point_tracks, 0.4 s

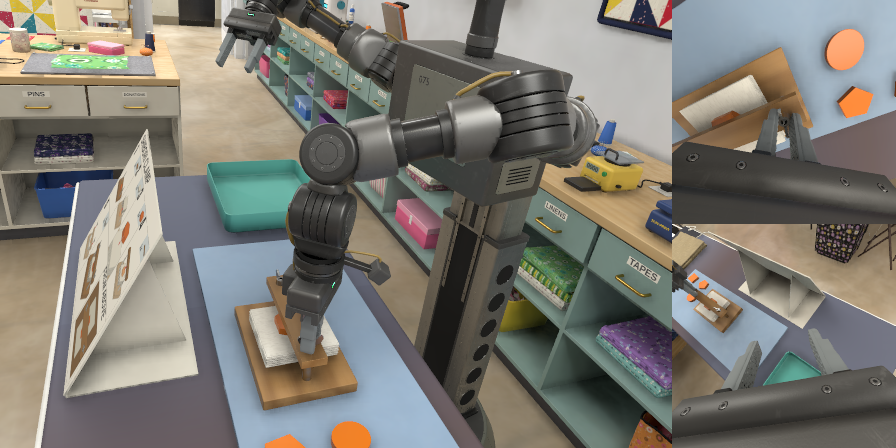R -214 -343 1109, -36 90 -25, -91 -28 31, 61. L -37 171 772, -10 88 47, -29 42 -86, 15. Base. Camera 628, 10 -87 -47
0: (256.5, 16.6, 1.139)
1: (250.5, 65.4, 1.097)
2: (218.3, 58.5, 1.122)
10: (316.6, 270.8, 0.716)
11: (305.7, 346.0, 0.757)
12: (313.6, 331.5, 0.787)
base: (0.000, 0.000, 0.000)

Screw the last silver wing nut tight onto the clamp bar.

0: (256.3, 16.8, 1.139)
1: (250.3, 65.6, 1.097)
2: (218.1, 58.7, 1.122)
10: (316.8, 270.7, 0.716)
11: (304.1, 340.7, 0.767)
12: (315.1, 336.1, 0.778)
